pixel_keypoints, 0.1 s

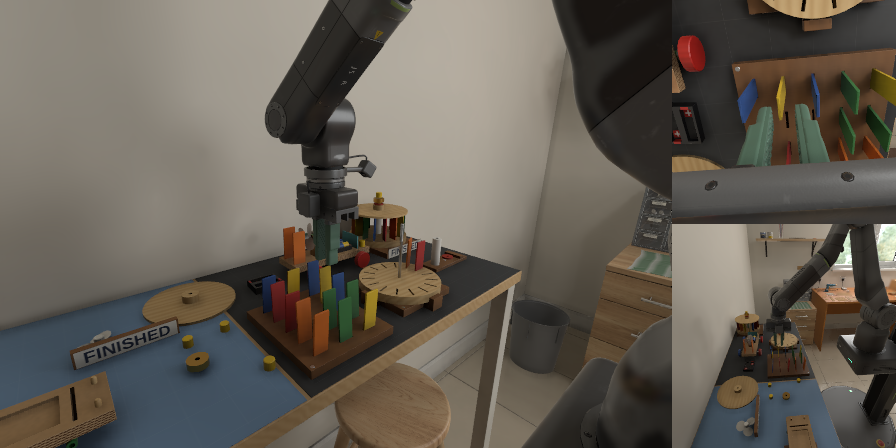R -17 54 584, 0 96 28, 64 22 -74, 19. Base. Camera 1117, 0 -96 -28

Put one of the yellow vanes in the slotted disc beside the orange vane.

R489456506 B500500500
